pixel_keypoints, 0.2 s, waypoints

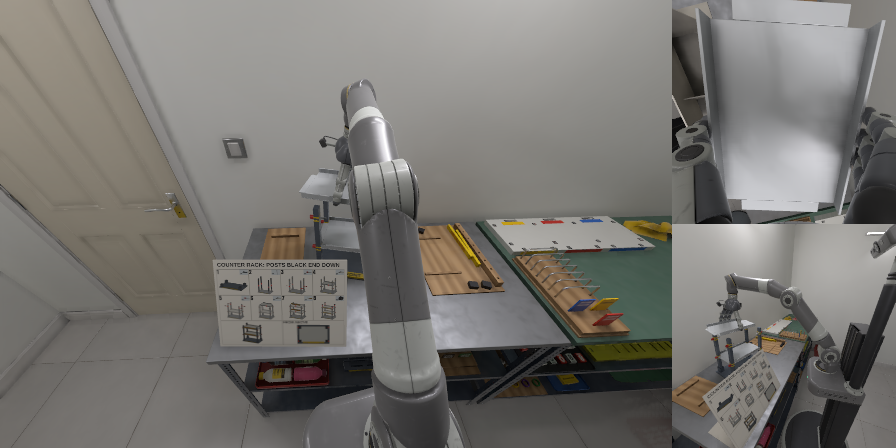R 30 -139 816, -12 73 67, 27 -63 73, 152, tips 0 -104 169, 30 103 170, 0 104 169, -30 105 168. Base. Camera 805, 0 -77 -64

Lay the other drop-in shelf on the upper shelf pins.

R514400519504465511512429515t500520509i500491505m500488506r500491505 B500500500
